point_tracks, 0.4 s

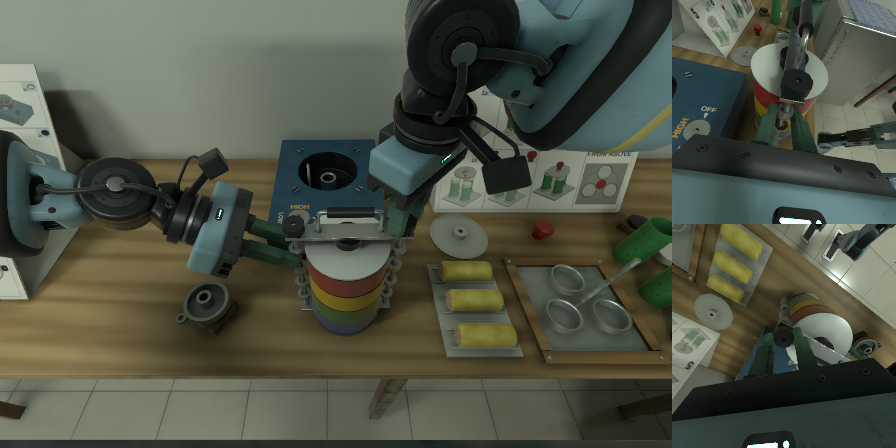R 86 -7 379, 1 64 77, -71 55 -44, 26. L -61 36 426, 86 32 40, 1 77 -63, 21. Base. Head 0 50. Camera 1321, 0 -64 -77
0: (426.4, 133.9, 0.286)
1: (415.7, 207.6, 0.389)
2: (393.0, 227.7, 0.369)
10: (202.4, 220.9, 0.377)
11: (290.2, 261.5, 0.413)
12: (292.6, 237.0, 0.439)
base: (0.000, 0.000, 0.000)
head: (0.001, 0.874)

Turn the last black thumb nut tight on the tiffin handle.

0: (426.0, 133.8, 0.287)
1: (410.6, 214.1, 0.383)
2: (398.3, 220.7, 0.376)
10: (202.5, 220.7, 0.377)
11: (290.9, 255.0, 0.419)
12: (292.1, 242.8, 0.432)
head: (0.002, 0.874)
